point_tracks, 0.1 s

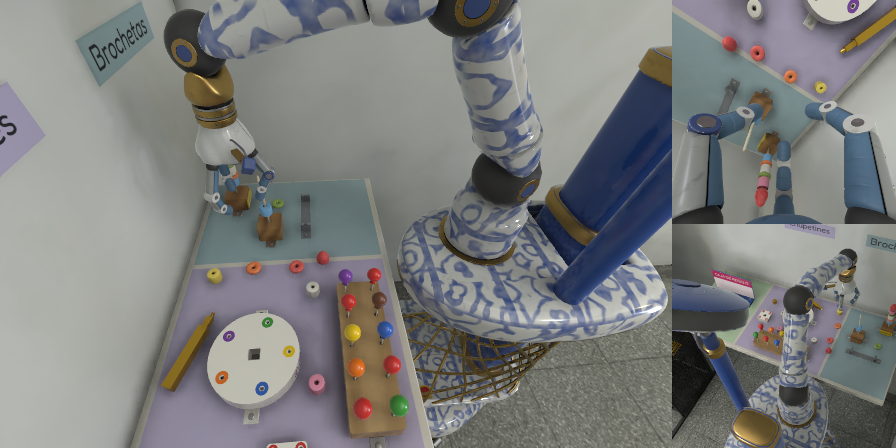R -178 -53 581, 0 70 71, -99 8 -8, 55, tips 0 -35 146, 31 18 147, -31 18 146. Base. Camera 576, 0 -70 -71
0: (221.8, 135.7, 0.495)
1: (259.0, 192.7, 0.584)
2: (217.3, 195.6, 0.578)
3: (0.000, -0.035, 0.146)
4: (0.031, 0.018, 0.147)
5: (-0.031, 0.018, 0.146)
base: (0.000, 0.000, 0.000)

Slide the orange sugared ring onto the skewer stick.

0: (222.3, 167.0, 0.512)
1: (258.2, 217.9, 0.601)
2: (217.7, 221.0, 0.594)
